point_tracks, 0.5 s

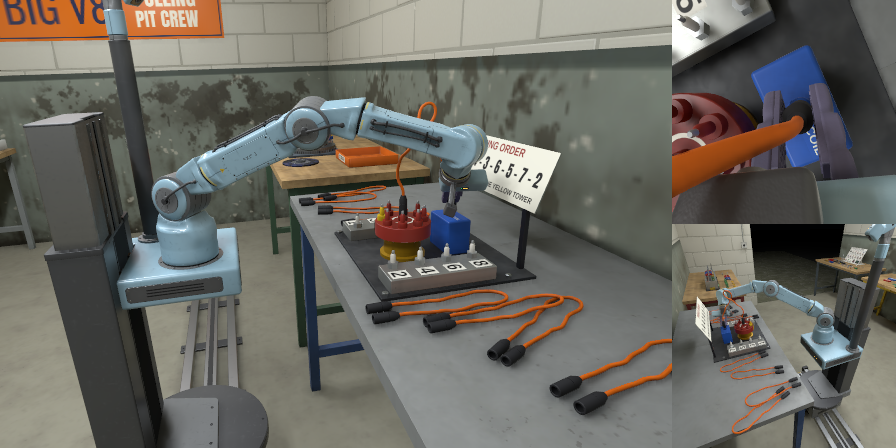R 273 -65 1099, 5 50 86, 100 -3 -3, 17. Base. Camera 1297, -3 -94 -33
0: (455.4, 166.7, 0.996)
1: (438.6, 196.8, 1.100)
2: (453.9, 196.3, 1.099)
base: (0.000, 0.000, 0.000)

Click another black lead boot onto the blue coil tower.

0: (454.6, 165.7, 0.995)
1: (434.8, 196.1, 1.099)
2: (456.2, 195.4, 1.098)
